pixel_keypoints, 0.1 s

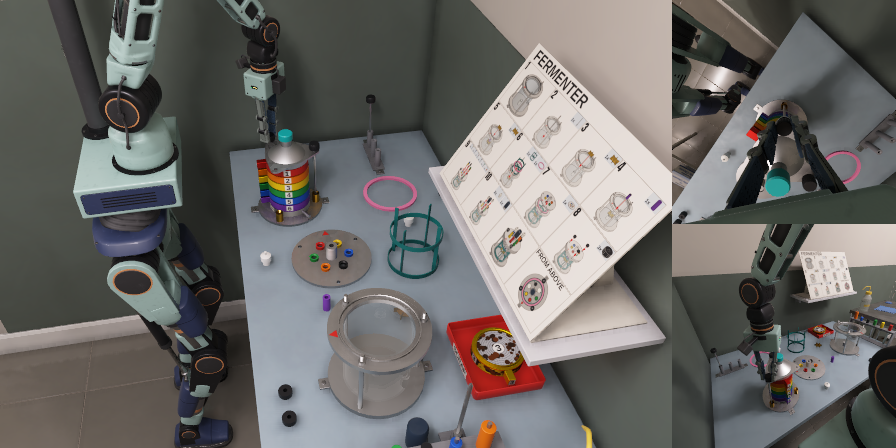R -175 -241 1560, -1 74 67, 45 -60 67, 25. Base. Camera 1065, 0 -75 -67

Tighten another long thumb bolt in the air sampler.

R430299499431361506437359492 B500500500
